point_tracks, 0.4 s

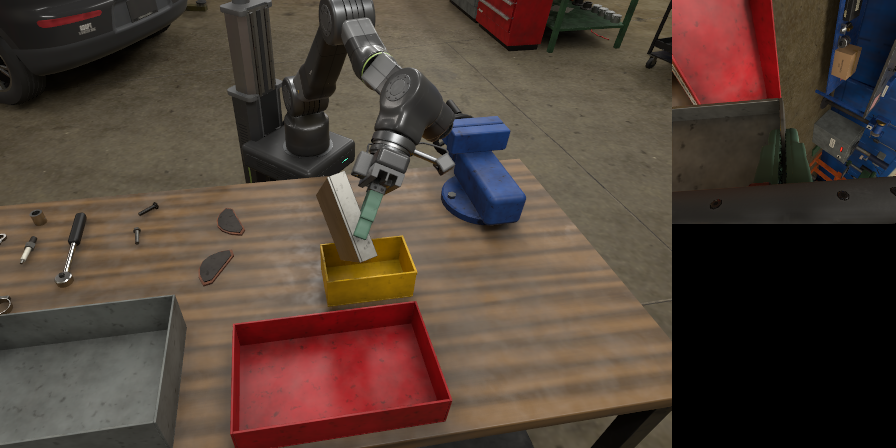R 39 10 694, -35 93 -10, 12 -6 -99, 4. Camera 738, 0 -75 -66
0: (386.9, 157.8, 0.705)
1: (358.8, 230.1, 0.705)
2: (361.6, 229.5, 0.682)

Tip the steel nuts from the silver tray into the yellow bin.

0: (399.9, 161.5, 0.723)
1: (368.2, 229.8, 0.715)
2: (371.7, 229.0, 0.695)
